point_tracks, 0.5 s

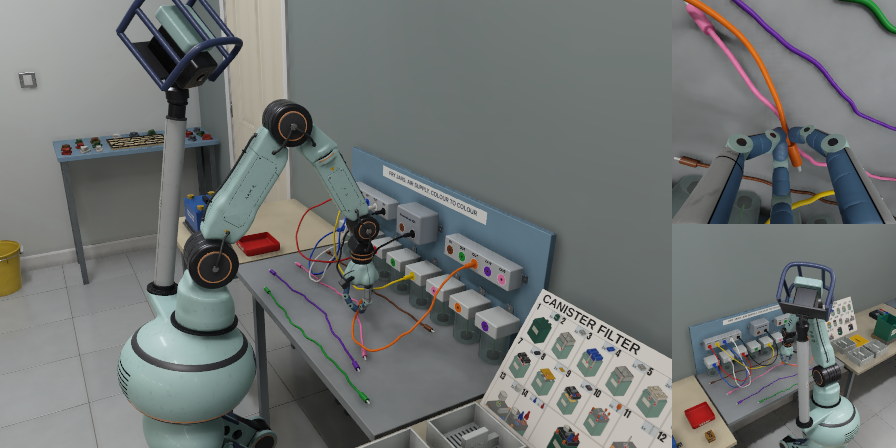R 69 237 1618, -1 93 37, -44 -34 84, 0, tips 0 -4 146, 8 9 146, -8 0 142. Base. Camera 871, 0 -93 -37
0: (360.5, 268.7, 1.573)
1: (361.2, 308.8, 1.609)
2: (357.8, 305.5, 1.626)
3: (0.000, -0.004, 0.146)
4: (0.008, 0.009, 0.146)
5: (-0.008, 0.000, 0.142)
base: (0.000, 0.000, 0.000)

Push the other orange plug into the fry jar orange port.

0: (360.7, 267.6, 1.573)
1: (366.1, 312.4, 1.585)
2: (353.3, 300.0, 1.649)
3: (0.000, 0.033, 0.110)
4: (-0.034, -0.020, 0.092)
5: (0.031, -0.019, 0.097)
